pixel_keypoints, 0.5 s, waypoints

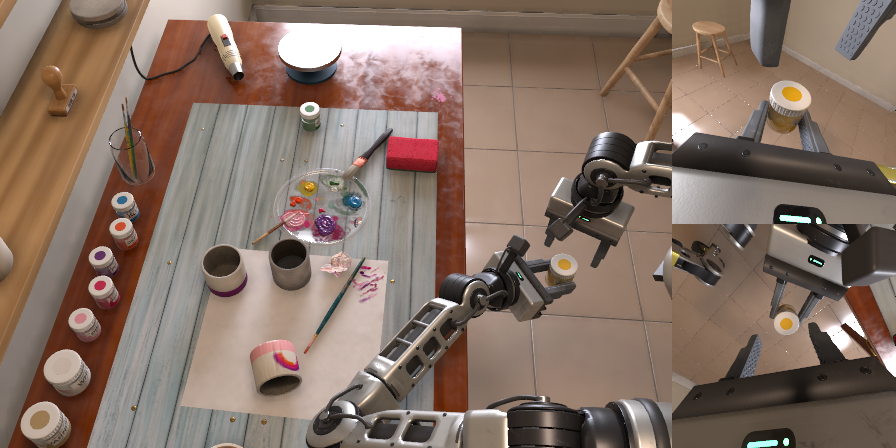R 377 39 1112, 4 59 80, -84 -42 35, 66. L 376 89 1186, 86 -10 51, 41 72 -56, 41. Camera 1138, -4 -59 -80

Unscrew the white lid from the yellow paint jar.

R749471512745567505717513517 L668592500728595502711559498
